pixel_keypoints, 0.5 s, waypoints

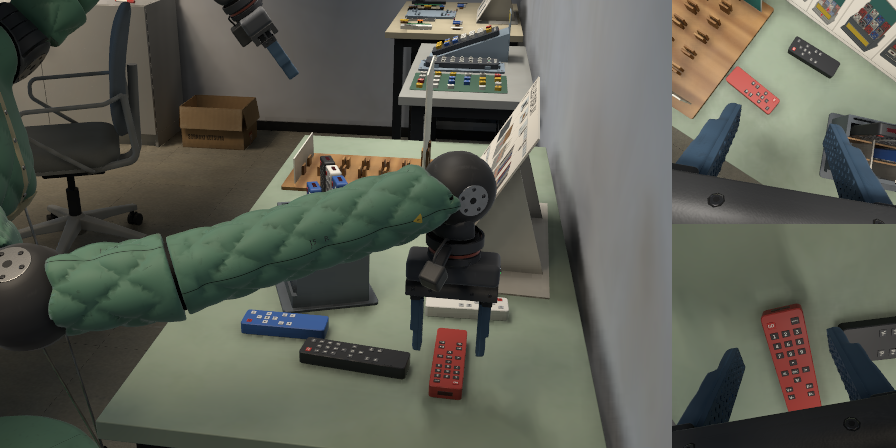R 143 150 1022, 0 92 39, -98 -7 18, 68. L -89 -288 1469, 54 72 44, 20 40 -89, 68. Base. Camera 617, 0 -92 -39

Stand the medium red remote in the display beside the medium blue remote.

R614611523 L412182500 B500500500
